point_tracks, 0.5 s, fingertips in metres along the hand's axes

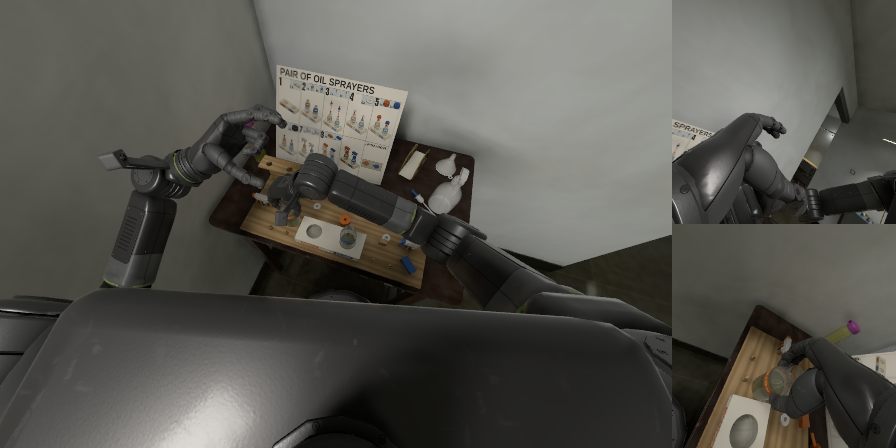R -135 -43 631, 0 43 90, -86 -46 22, 40, tips 15 19 124, 23 74 125, 6 74 125, -10 42 56, -22 42 51. L -112 -117 362, 93 34 -17, -33 94 10, 87, tips 15 4 124, 23 -97 126, 7 -98 126, -10 -40 66, -21 -39 59. Base. Head 4 64. Camera 1427, 0 -44 -90
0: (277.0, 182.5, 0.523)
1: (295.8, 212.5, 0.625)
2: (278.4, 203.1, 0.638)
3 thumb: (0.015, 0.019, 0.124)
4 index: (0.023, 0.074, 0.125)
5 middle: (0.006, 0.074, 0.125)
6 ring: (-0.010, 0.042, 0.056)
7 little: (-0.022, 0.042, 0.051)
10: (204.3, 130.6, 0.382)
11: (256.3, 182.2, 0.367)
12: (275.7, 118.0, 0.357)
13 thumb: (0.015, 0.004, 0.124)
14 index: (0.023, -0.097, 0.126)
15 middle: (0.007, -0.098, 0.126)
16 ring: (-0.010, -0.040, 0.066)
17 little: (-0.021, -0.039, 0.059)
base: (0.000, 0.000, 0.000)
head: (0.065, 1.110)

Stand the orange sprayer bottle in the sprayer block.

0: (303.9, 194.4, 0.517)
1: (315.3, 223.0, 0.618)
2: (305.0, 212.3, 0.633)
3 thumb: (0.016, 0.036, 0.121)
4 index: (0.023, 0.065, 0.124)
5 middle: (0.006, 0.065, 0.123)
6 ring: (-0.011, 0.043, 0.056)
7 little: (-0.021, 0.042, 0.051)
10: (204.2, 130.7, 0.381)
11: (256.4, 182.6, 0.367)
12: (275.9, 118.3, 0.356)
14 index: (0.023, -0.098, 0.125)
17 little: (-0.022, -0.039, 0.059)
